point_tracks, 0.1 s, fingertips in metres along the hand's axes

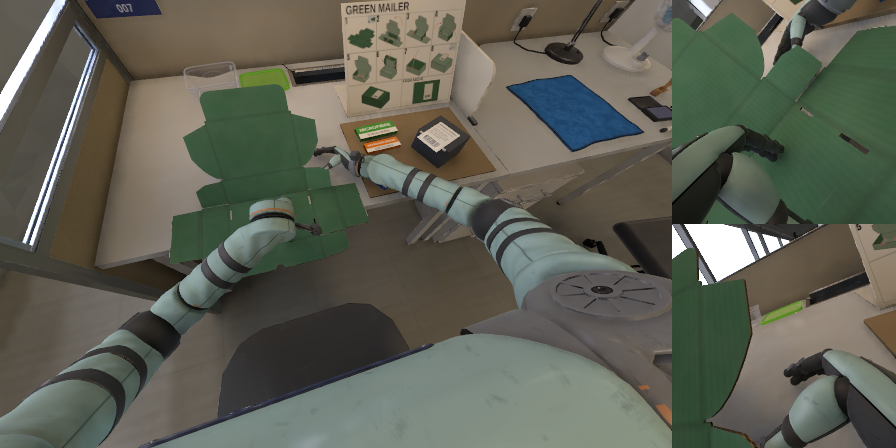R -57 -184 678, -93 28 24, -11 -84 53, 81, tips 12 -9 104, 18 89 104, 4 90 106. L -125 -6 599, -5 47 88, 18 87 -45, 81, tips 13 10 103, 18 -89 104, 3 -90 105. Base. Head -16 53. Camera 552, 5 -45 -89
0: (353.8, 148.1, 0.649)
1: (317.3, 174.4, 0.651)
2: (315.0, 151.2, 0.705)
3 thumb: (0.012, -0.009, 0.104)
4 index: (0.018, 0.089, 0.104)
5 middle: (0.004, 0.090, 0.106)
10: (280.7, 194.7, 0.493)
11: (289.7, 237.7, 0.576)
12: (286.6, 204.9, 0.622)
13 thumb: (0.013, 0.010, 0.103)
14 index: (0.018, -0.089, 0.104)
15 middle: (0.003, -0.090, 0.105)
base: (0.000, 0.000, 0.000)
head: (-0.284, 0.932)

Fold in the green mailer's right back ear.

0: (353.8, 153.0, 0.641)
1: (315.4, 177.1, 0.637)
2: (314.8, 155.6, 0.698)
3 thumb: (0.012, -0.011, 0.103)
10: (281.0, 195.3, 0.501)
11: (289.9, 238.6, 0.581)
12: (287.1, 206.7, 0.630)
13 thumb: (0.013, 0.011, 0.103)
15 middle: (0.004, -0.090, 0.106)
